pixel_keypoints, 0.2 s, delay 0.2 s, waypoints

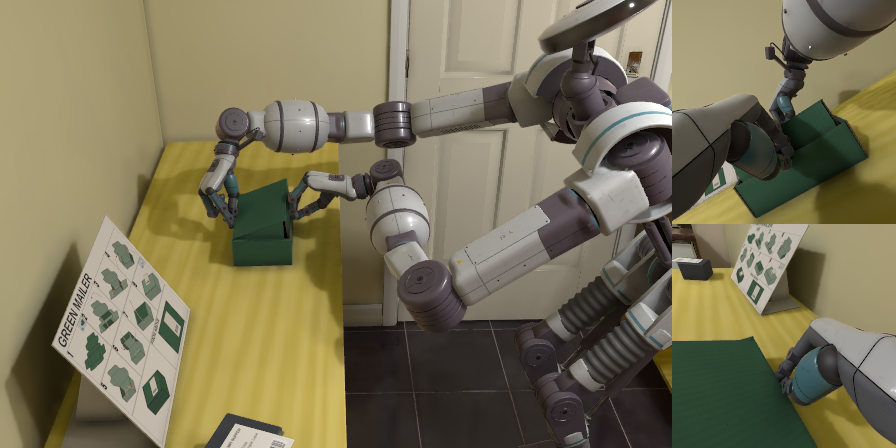R -272 -10 1992, 30 92 23, -69 38 -61, 0, tips 15 56 149, 30 64 155, 9 55 84. L -98 -33 1994, -62 67 41, 79 53 32, 0, tips 20 -51 152, 31 -66 154, 6 -61 153. Base. Camera 1902, -1 -85 -52

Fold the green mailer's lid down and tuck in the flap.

R380411495398474495392478495t504507498i501490496m500500501 L488433500463483500457477500t501498499i500502499m500498500 B500500500
